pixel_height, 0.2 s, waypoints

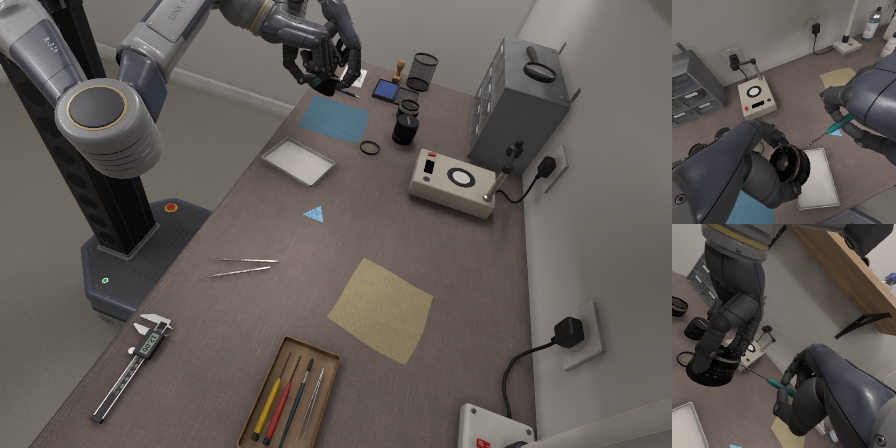R 27 343 636, 42 89 -15, 90 -43 2, 0, tips 18 35 107, 19 54 108, 7 45 64, -10 43 57, -22 42 52. L 38 376 736, -33 91 -27, -92 -25 30, 55, tips 15 -13 124, 24 -83 125, 6 -84 125, -10 -43 55, -22 -42 51. Camera 596, 12 75 65, 99 -16 0

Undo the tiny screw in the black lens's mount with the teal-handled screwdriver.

R319083253t501505498i501495497m500500500r500500500l500500500 L325074220500500500485t503457487i498521497m500521495r500500500l500500500
